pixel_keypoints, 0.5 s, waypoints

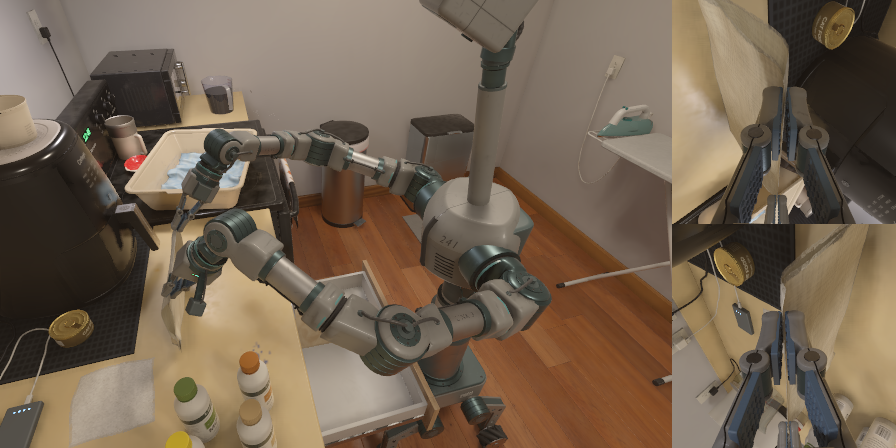R -381 1 872, -54 83 15, 73 38 57, 2. L -324 129 709, -68 52 51, -72 -39 -57, 2. Base. Camera 1170, 1 -78 -62

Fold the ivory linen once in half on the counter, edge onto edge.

R402452549375510552381513546 L411567564373604558385609562 B500501500
